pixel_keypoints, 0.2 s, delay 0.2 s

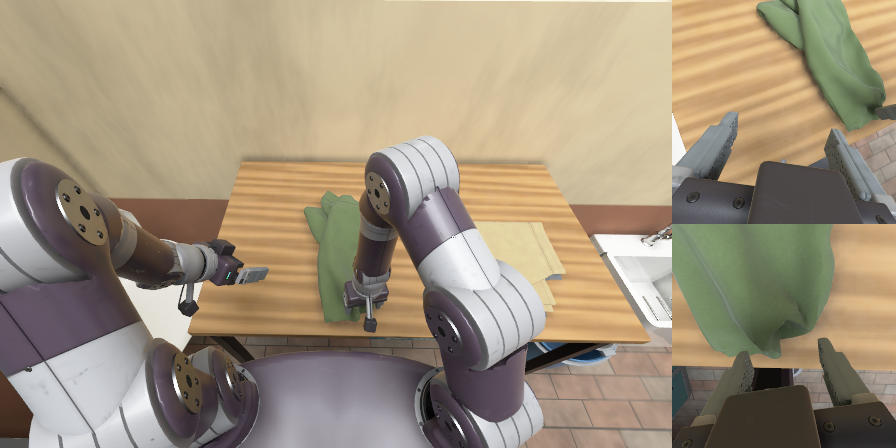R 69 214 765, -1 57 82, 98 -15 12, 70. L -208 87 669, 33 10 94, 83 44 -34, 94. Base. Camera 1608, 0 -60 -80

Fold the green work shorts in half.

R532577470509614472548605469 L384538507435563513395534504 B500500500
